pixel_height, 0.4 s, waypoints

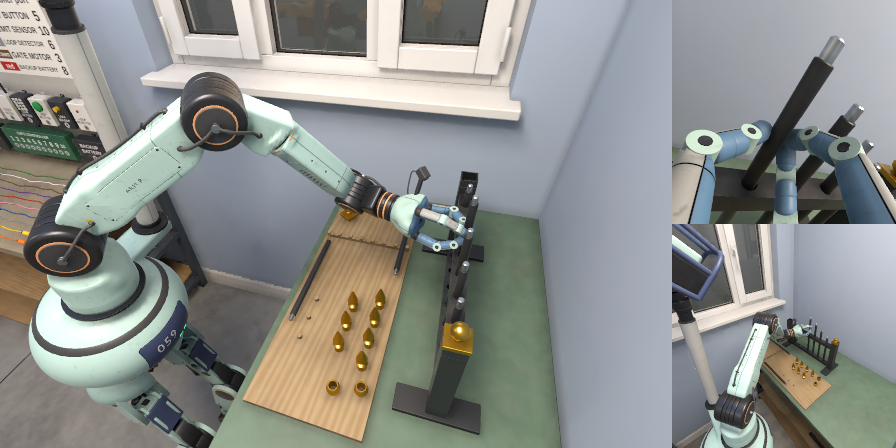R 225 506 520, 83 1 -56, -56 2 -83, 8, tips 0 -21 146, 6 5 144, -5 5 143. Base. Camera 787, -3 67 74, 100 5 0

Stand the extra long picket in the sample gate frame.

R463233281500500500492t500506498i494496496m505497497 B500500500
